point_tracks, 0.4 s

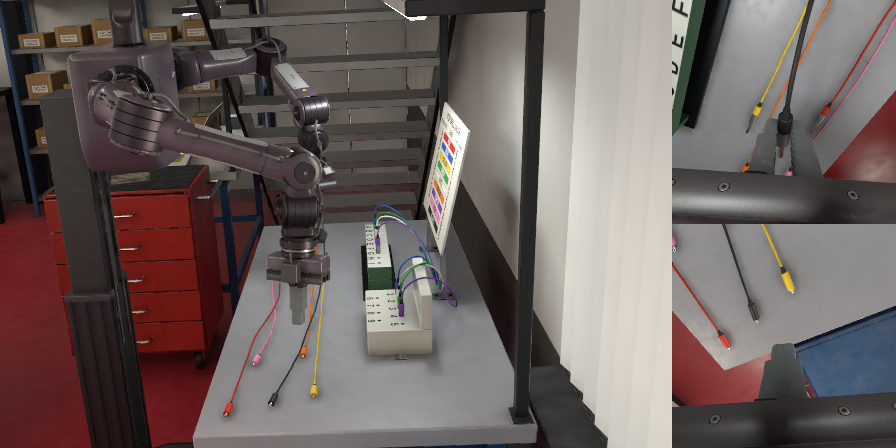R -71 177 1375, -1 99 17, 94 7 -35, 0. L -57 -32 1984, 1 91 42, -94 15 -31, 12. Base. Camera 1630, -5 -95 -32
0: (297.4, 254.3, 1.355)
1: (292.6, 315.9, 1.379)
2: (302.3, 317.0, 1.372)
10: (312.9, 170.0, 1.934)
11: (308.3, 212.1, 1.979)
12: (319.5, 210.4, 1.989)
base: (0.000, 0.000, 0.000)

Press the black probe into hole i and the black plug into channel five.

0: (288.2, 282.9, 1.425)
1: (278.4, 344.5, 1.422)
2: (298.1, 344.7, 1.417)
10: (312.9, 169.9, 1.934)
11: (310.4, 211.8, 1.981)
12: (317.4, 210.7, 1.987)
